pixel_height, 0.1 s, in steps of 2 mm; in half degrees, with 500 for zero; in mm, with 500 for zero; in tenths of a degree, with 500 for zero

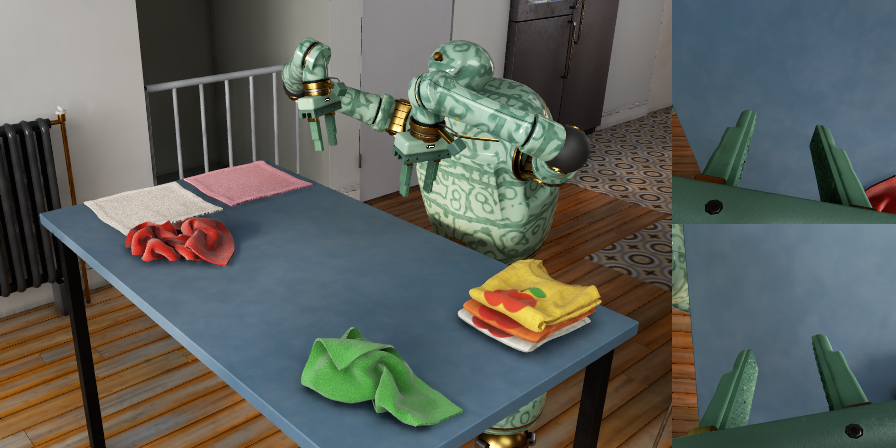R -22 533 1726, 15 98 -10, -58 1 -82, 45. L 166 529 1411, -9 98 17, -91 -1 -42, 45. Base. Camera 1553, 0 40 92, 100 0 0

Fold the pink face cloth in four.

R325142510 L415187512 B505437500
